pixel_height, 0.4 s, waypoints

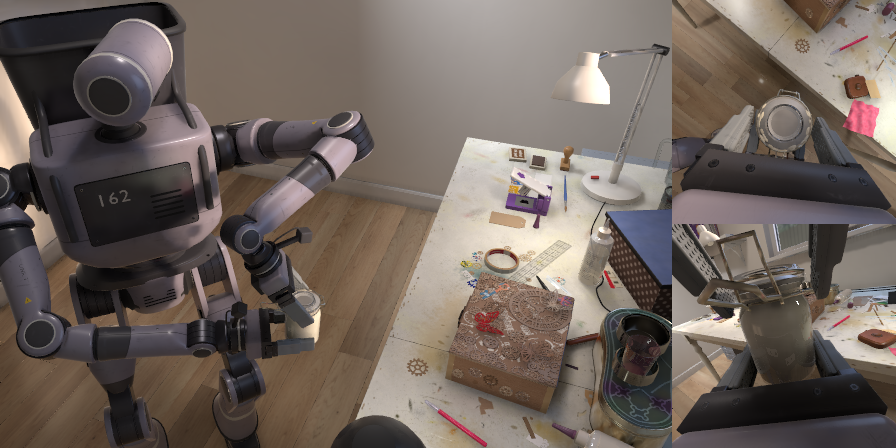R -61 880 840, 99 5 16, 16 1 -99, 72. L -66 808 839, 48 87 7, 15 -1 -99, 82. Camera 995, 0 59 81, 100 0 0

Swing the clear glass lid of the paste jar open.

R305328116500500500490 L302302190500500500485
